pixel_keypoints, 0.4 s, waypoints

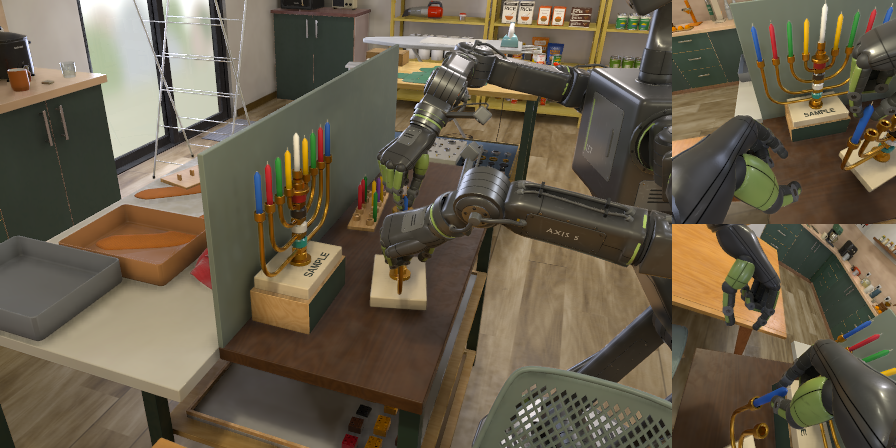R 126 -40 1061, -3 91 42, -75 26 -60, 1, tips 15 35 124, 16 56 125, 7 45 62, -10 43 56, -22 42 50. L 119 49 955, 12 55 82, 97 10 -21, 20, tips 15 -23 124, 15 -71 126, 7 -43 74, -10 -40 66, -22 -39 60. Base. Camera 1542, 0 -89 -45

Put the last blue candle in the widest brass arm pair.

R572384505569474504564477507t502513497i502487495m500500500r500500500l501499501 L569481500580545501559541499t500500500i500500499m500500500r500500500l500500500
